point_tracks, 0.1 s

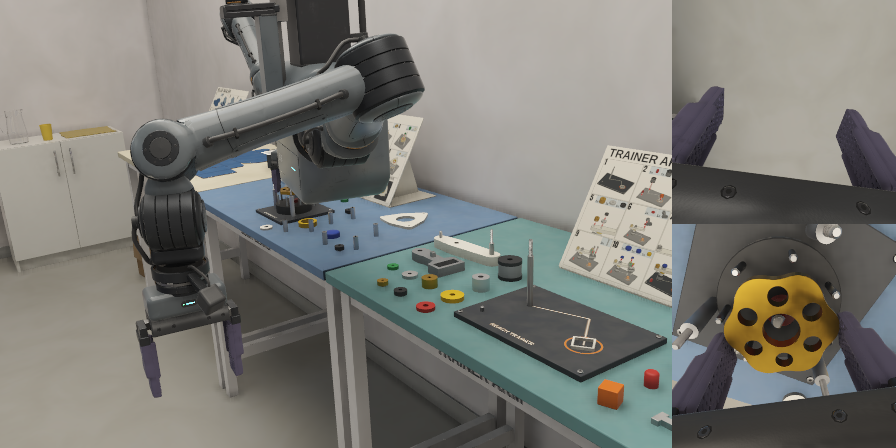R -142 -112 2138, 8 95 29, 91 5 -40, 85. L -180 192 871, 7 95 29, -91 18 -36, 94. Base. Camera 601, -7 -95 -30
0: (286.3, 150.0, 2.104)
1: (275.5, 187.0, 2.159)
2: (304.9, 188.0, 2.117)
10: (182.3, 286.0, 0.836)
11: (150.4, 384.3, 0.851)
12: (238.1, 361.0, 0.892)
base: (0.000, 0.000, 0.000)

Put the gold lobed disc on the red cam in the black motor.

0: (286.9, 154.6, 2.108)
1: (277.4, 191.4, 2.162)
2: (304.0, 192.3, 2.124)
10: (182.4, 286.1, 0.836)
11: (150.5, 384.4, 0.851)
12: (238.2, 361.1, 0.892)
